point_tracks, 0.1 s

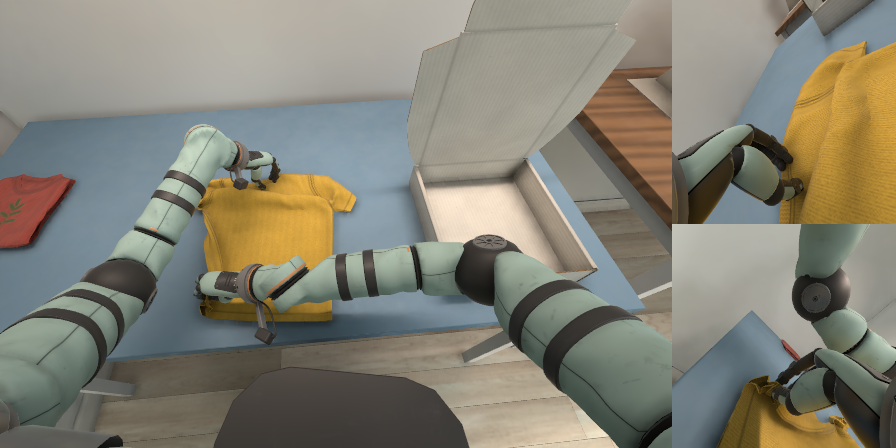R -239 139 565, -45 42 79, -87 -40 -29, 0, tips 15 40 102, 19 51 106, 1 44 103. L -171 -106 743, 1 55 84, -65 64 -41, 20, tips 13 -23 104, 18 -55 105, 3 -55 105. Base. Head 5 50. Camera 572, -1 -55 -83
0: (219.7, 278.0, 0.470)
1: (216.0, 296.7, 0.568)
2: (205.7, 293.3, 0.562)
3: (0.015, 0.040, 0.102)
4: (0.019, 0.051, 0.106)
5: (0.001, 0.044, 0.103)
10: (256.2, 144.5, 0.643)
11: (261.3, 185.7, 0.735)
12: (273.1, 176.5, 0.751)
13: (0.013, -0.023, 0.104)
14: (0.018, -0.055, 0.105)
15: (0.003, -0.055, 0.105)
base: (0.000, 0.000, 0.000)
head: (0.087, 0.872)

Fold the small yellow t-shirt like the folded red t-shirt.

0: (219.6, 277.9, 0.470)
1: (215.9, 296.6, 0.568)
2: (205.6, 293.2, 0.562)
3: (0.018, 0.070, 0.081)
4: (0.016, 0.023, 0.091)
5: (0.004, 0.035, 0.098)
10: (256.7, 145.2, 0.646)
11: (263.7, 184.9, 0.740)
12: (271.4, 178.9, 0.751)
13: (0.014, -0.036, 0.101)
14: (0.018, -0.047, 0.103)
15: (0.003, -0.052, 0.104)
head: (0.090, 0.872)
